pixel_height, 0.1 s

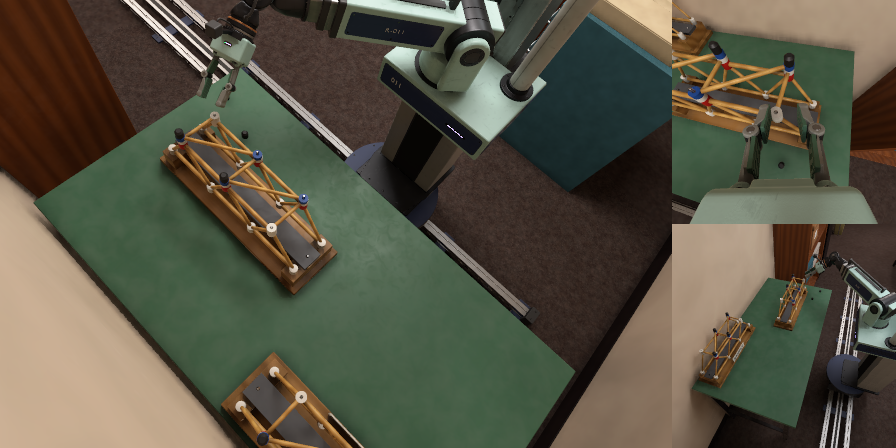R -169 782 606, -38 58 -72, -88 1 48, 34. Base. Camera 1012, 12 92 38, 99 -12 0

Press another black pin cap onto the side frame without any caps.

R215085191502500499500 B500500500
